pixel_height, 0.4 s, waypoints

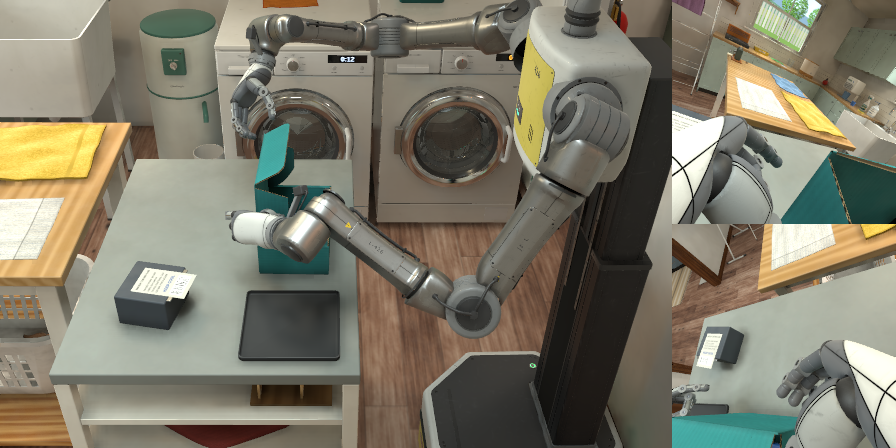R -176 836 1544, 38 44 -81, -78 62 -2, 58, tips 12 13 134, 24 88 136, 6 88 135, -11 89 131. L -168 923 1298, -1 47 88, 100 0 1, 60, tips 10 1 134, 16 -104 135, 7 -47 80, -11 -44 71. Base. Camera 1084, 0 59 81, 100 0 0

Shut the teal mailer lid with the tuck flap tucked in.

R255137248507496483501t500499500i500500500m500500500r500500500 L254215161500500500499t500499500i500500500m500500500r500500499 B500499500
